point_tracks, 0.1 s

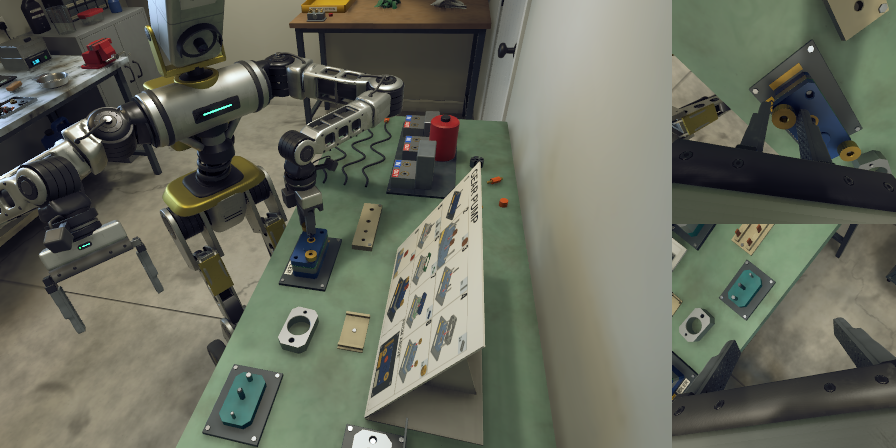R -340 126 649, 34 90 27, -80 43 -43, 110. L -68 3 984, 6 76 65, 45 56 -70, 32. Base. Camera 1558, -6 -76 -65
0: (79.8, 234.9, 0.616)
1: (159.0, 282.7, 0.677)
2: (74.5, 325.1, 0.621)
10: (300.9, 182.6, 0.907)
11: (310.9, 230.3, 0.966)
12: (302.2, 218.2, 1.002)
base: (0.000, 0.000, 0.000)

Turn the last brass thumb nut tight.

10: (300.8, 182.6, 0.907)
11: (309.6, 228.8, 0.971)
12: (303.2, 219.7, 0.998)
